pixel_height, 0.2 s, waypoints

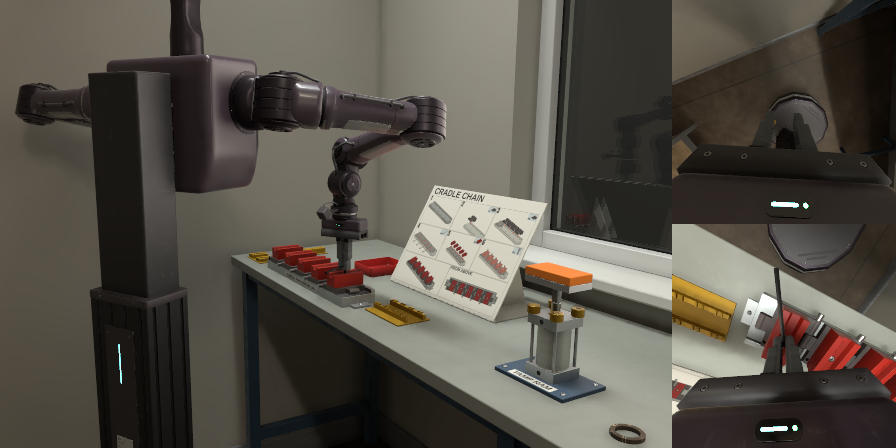R 22 379 1558, 0 100 -1, -86 1 51, 4. L -516 330 1766, 0 100 0, 100 1 7, 26. Base. Camera 471, 0 17 98, 100 0 0

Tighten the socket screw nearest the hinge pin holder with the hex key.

R343263094501518500496 L154230141 B500500500
